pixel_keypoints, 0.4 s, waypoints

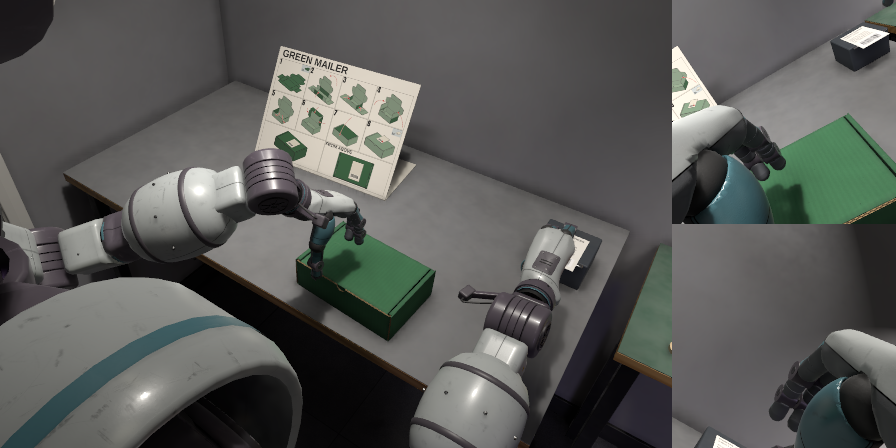R 409 59 1051, 45 8 89, 40 -91 -12, 24, tips 21 35 153, 34 79 155, 9 80 154. L 1 54 1068, 8 78 62, -62 52 -59, 100, tips 22 2 153, 30 -118 154, 5 -118 154. Base. Camera 900, 2 -75 -66

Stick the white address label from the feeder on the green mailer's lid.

R700582587706583578714558575t500501500i500500500m500500500 L495466501481566502517518499t500500500i500501500m500500500 B500500500
